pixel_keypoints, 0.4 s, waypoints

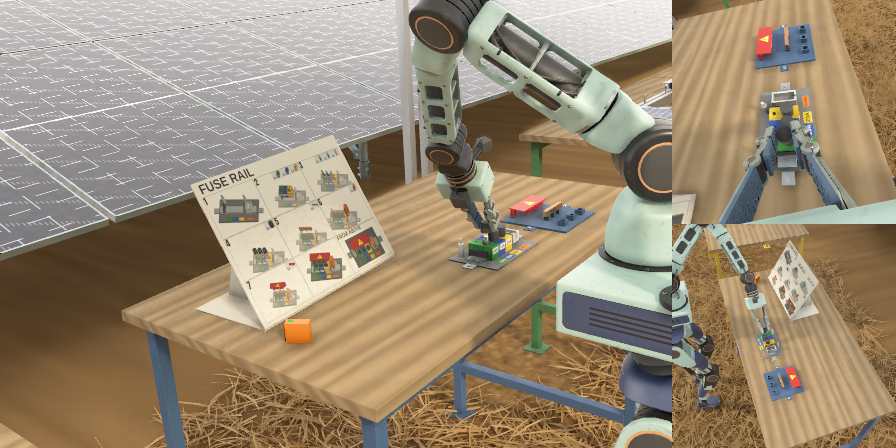R 313 -8 1641, 40 50 77, 86 9 -51, 22. Base. Camera 1491, -8 -94 -32

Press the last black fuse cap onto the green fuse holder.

R631461503642505500651506507
